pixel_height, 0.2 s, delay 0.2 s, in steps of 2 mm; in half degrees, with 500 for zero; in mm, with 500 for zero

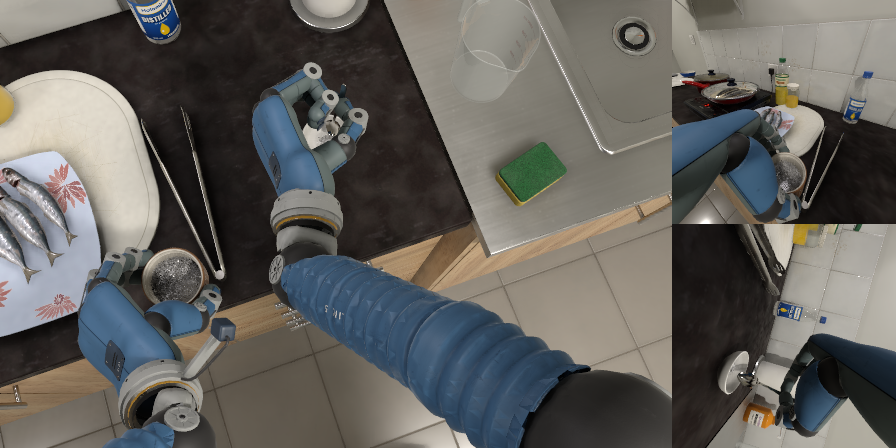R 13 854 419, 58 34 74, -78 -5 63, 0, tips 29 62 176, 34 85 178, 11 70 112, -19 66 99. L -228 899 150, 20 85 49, 93 -1 -36, 80, tips 26 -20 198, 42 -126 200, 11 -126 200, -19 -68 90. Camera 1898, 1 97 25, 100 -1 0

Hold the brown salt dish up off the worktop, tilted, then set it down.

R342095523498499500500t500502499i500498499m500500500r500500500 L171281500500500500485t501483498i499509499m500508499r500500500
